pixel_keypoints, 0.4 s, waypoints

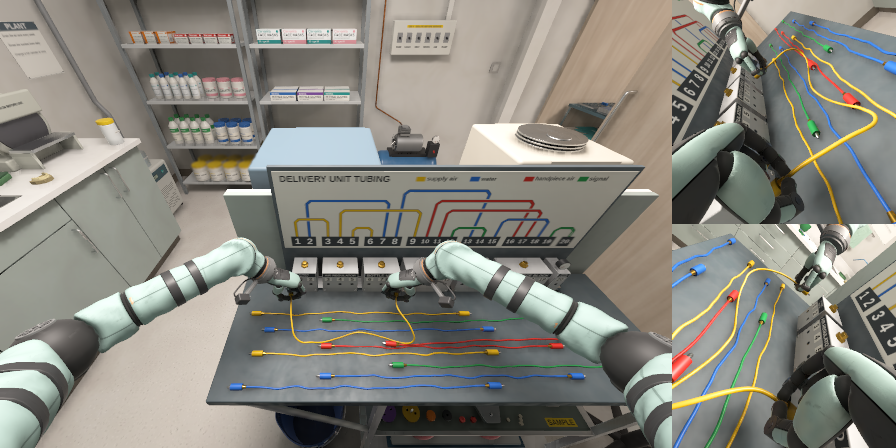R 158 200 661, 0 77 64, -95 -20 25, 0, tips 15 31 90, 16 45 91, 5 38 53. L -117 200 660, 0 77 63, -97 15 -18, 0, tips 15 -31 90, 16 -44 92, 6 -38 53. Base. Head 0 38. Camera 642, 0 -77 -64

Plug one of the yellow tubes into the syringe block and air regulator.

R549568506547612509540611504t501504498i501496497m500500501 L456570535458612533464611529t501494498i501505497m500500501 B500500500 E500499
